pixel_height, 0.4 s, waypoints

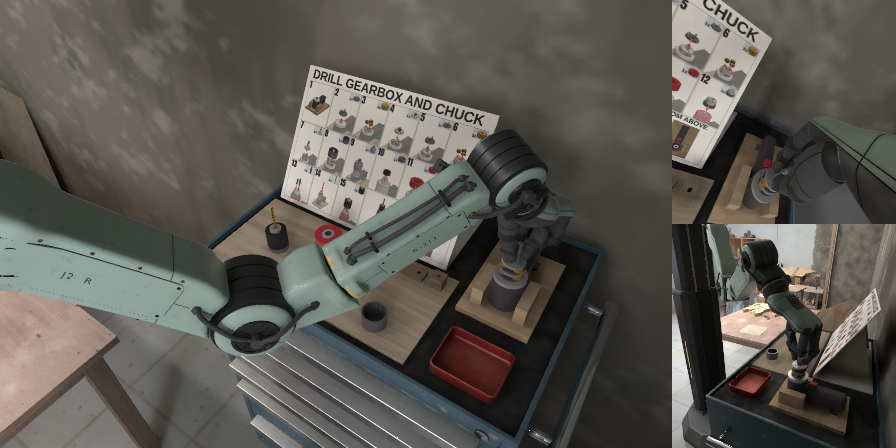R 260 568 548, 0 100 0, 78 0 63, 2, tips 20 46 149, 31 67 150, 9 68 151, -13 49 75. Base. Camera 711, -3 67 74, 100 5 0

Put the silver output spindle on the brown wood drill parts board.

R517244154500500500498t500505499i500499500m500497499r500500500 B500500500
